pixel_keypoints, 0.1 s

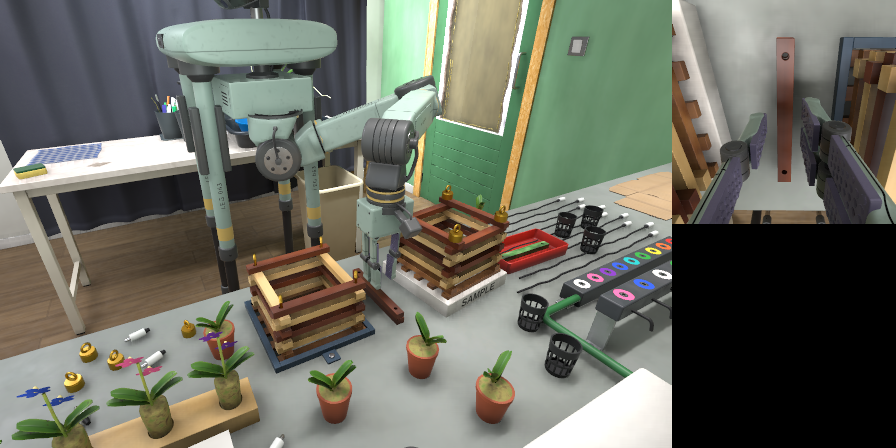R 84 89 693, 2 89 46, -89 22 -40, 28. Base. Camera 471, -1 -89 -46

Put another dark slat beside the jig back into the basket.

R547494509555573508533584509 B500500500
